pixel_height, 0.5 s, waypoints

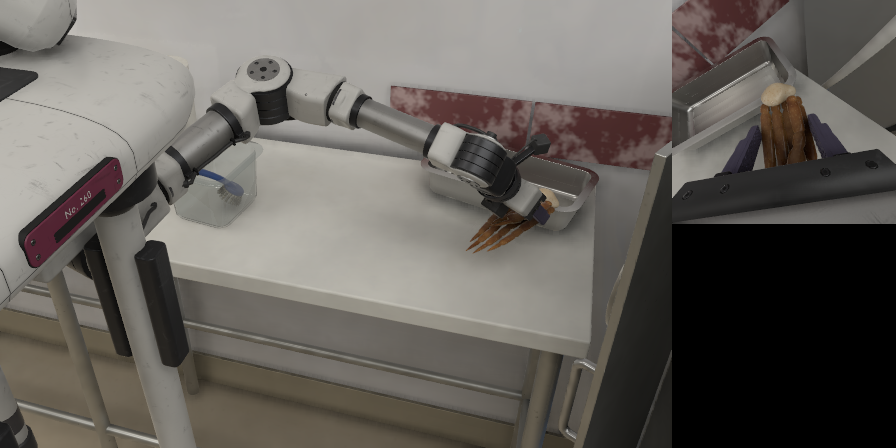R 314 684 1008, 51 71 49, 63 8 -77, 64. Camera 788, -1 58 82, 100 2 0

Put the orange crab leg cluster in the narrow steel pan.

R526177110504570504495
